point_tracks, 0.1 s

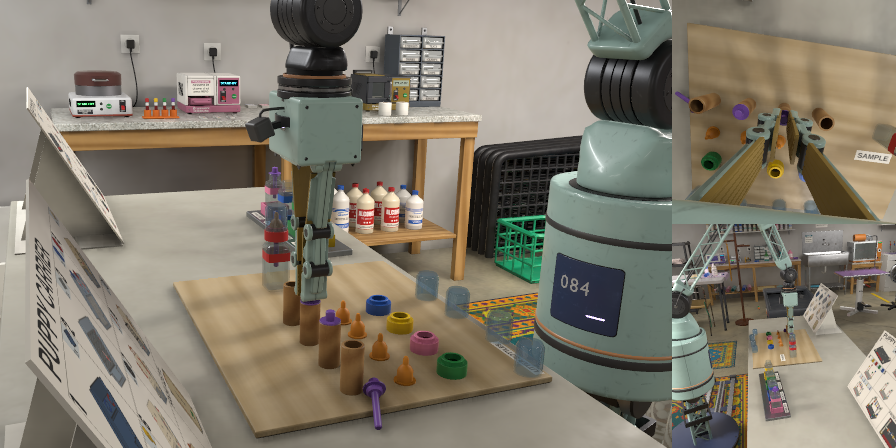R -33 73 945, -3 96 26, -38 -25 89, 11. Base. Camera 418, 3 -96 -26
0: (311.5, 189.5, 0.913)
1: (314.1, 283.1, 0.931)
2: (305.9, 275.5, 0.958)
base: (0.000, 0.000, 0.000)

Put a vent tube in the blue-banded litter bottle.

0: (311.6, 183.3, 0.911)
1: (313.9, 276.9, 0.930)
2: (306.3, 270.1, 0.955)
